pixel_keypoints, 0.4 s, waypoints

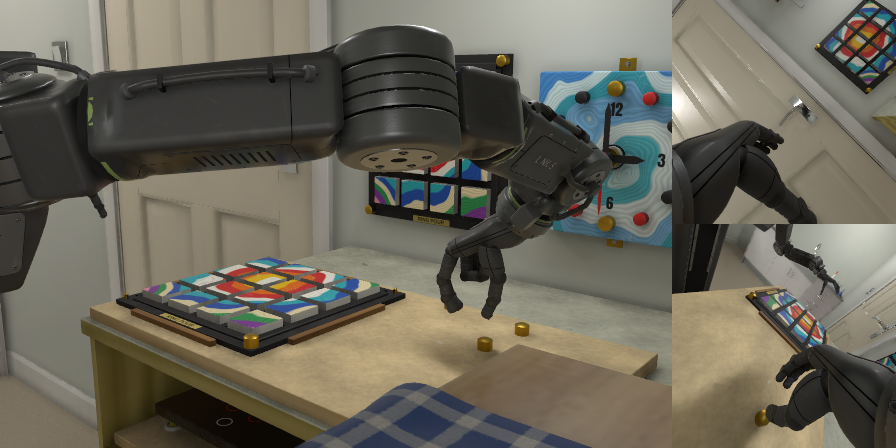R 158 96 842, -1 98 21, -78 -14 61, 28, tips 13 19 104, 20 60 105, 6 60 105, -8 34 55, -18 32 50. L -401 -60 1321, 48 58 66, -47 80 -36, 81, tips 13 10 103, 18 -89 104, 3 -90 105, -11 -90 102, -24 -88 86. Base. Camera 344, -1 -98 -21

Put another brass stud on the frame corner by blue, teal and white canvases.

R652497504667652502628637508t500500500i500501500m500500499r500500500l500500500 L236387500 B500500500
